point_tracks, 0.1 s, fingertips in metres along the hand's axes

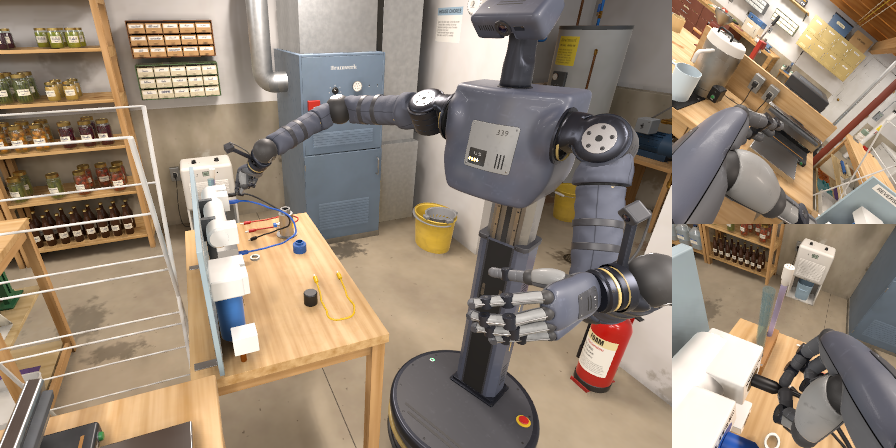R -332 -97 1346, -36 88 31, -33 -43 84, 0, tips 15 38 107, 19 53 110, 7 45 63, -10 43 55, -22 42 51. L 214 92 565, -83 -1 55, 53 -30 79, 96, tips 15 12 123, 21 -106 124, 4 -106 125, -13 -107 122, -28 -104 102. Base. Camera 766, -1 -89 -45
0: (246.9, 161.1, 1.310)
1: (236.6, 195.4, 1.338)
2: (235.9, 193.2, 1.355)
3 thumb: (0.015, 0.038, 0.107)
4 index: (0.019, 0.053, 0.110)
5 middle: (0.007, 0.045, 0.063)
6 ring: (-0.010, 0.043, 0.055)
7 little: (-0.022, 0.042, 0.051)
10: (587.3, 297.4, 0.499)
11: (495.5, 271.8, 0.611)
12: (476.6, 307.1, 0.519)
13 thumb: (0.015, 0.012, 0.123)
14 index: (0.021, -0.106, 0.124)
15 middle: (0.004, -0.106, 0.125)
16 ring: (-0.013, -0.107, 0.122)
17 little: (-0.028, -0.104, 0.102)
base: (0.000, 0.000, 0.000)

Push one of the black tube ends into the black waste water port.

0: (243.2, 162.4, 1.303)
1: (232.6, 196.8, 1.330)
2: (231.9, 194.6, 1.347)
3 thumb: (0.021, 0.061, 0.090)
4 index: (0.025, 0.031, 0.090)
7 little: (-0.022, 0.042, 0.050)
10: (583.7, 300.6, 0.498)
11: (492.4, 274.3, 0.610)
12: (472.8, 310.6, 0.518)
base: (0.000, 0.000, 0.001)
